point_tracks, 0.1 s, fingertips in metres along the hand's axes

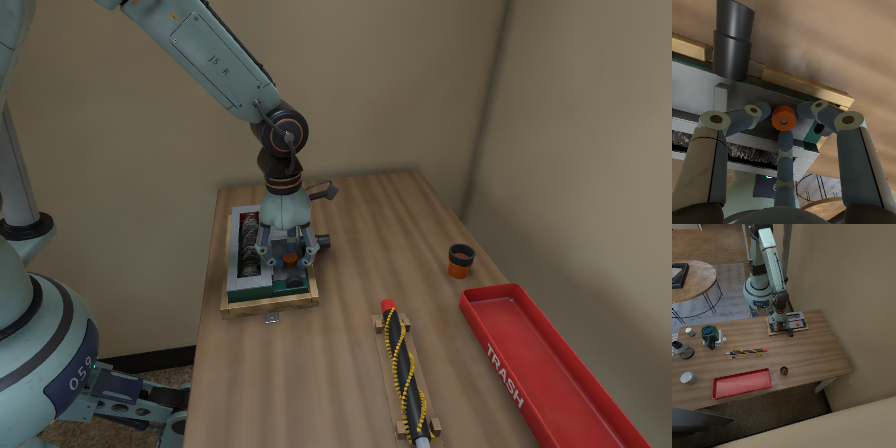R -86 61 721, 0 82 57, -2 57 -82, 34, tips 0 -26 147, 22 13 147, -19 14 146. Base. Camera 517, -1 -82 -57
0: (284.2, 200.8, 0.652)
1: (290.7, 246.8, 0.743)
2: (287.3, 265.2, 0.699)
3 thumb: (0.000, -0.026, 0.147)
4 index: (0.022, 0.013, 0.147)
5 middle: (-0.019, 0.014, 0.146)
base: (0.000, 0.000, 0.000)

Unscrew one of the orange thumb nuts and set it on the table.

0: (283.6, 201.1, 0.653)
1: (290.3, 246.9, 0.743)
2: (286.9, 265.5, 0.699)
3 thumb: (0.000, -0.023, 0.147)
4 index: (0.020, 0.011, 0.147)
5 middle: (-0.021, 0.011, 0.147)
